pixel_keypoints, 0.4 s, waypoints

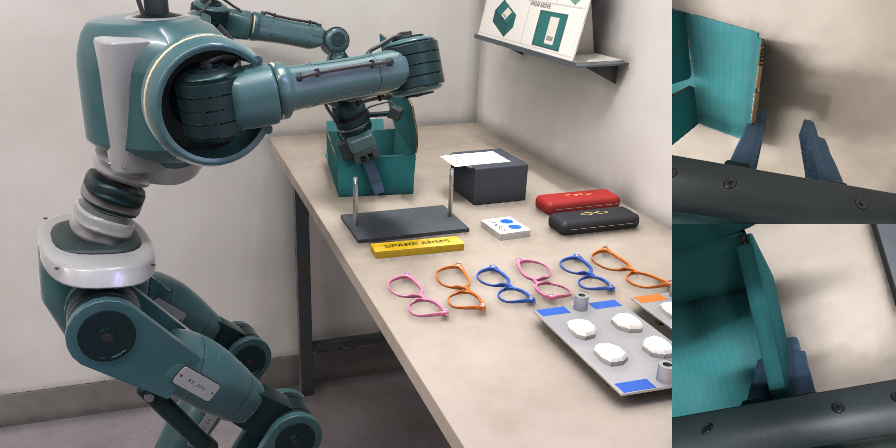R 81 -75 1482, 34 87 36, 10 35 -93, 9. L 35 -233 1806, 19 97 14, -8 -13 99, 34. Base. Camera 484, -1 -93 -36

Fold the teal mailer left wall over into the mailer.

R519367505539445503541450507 L505262469511339476514336458 B500500499
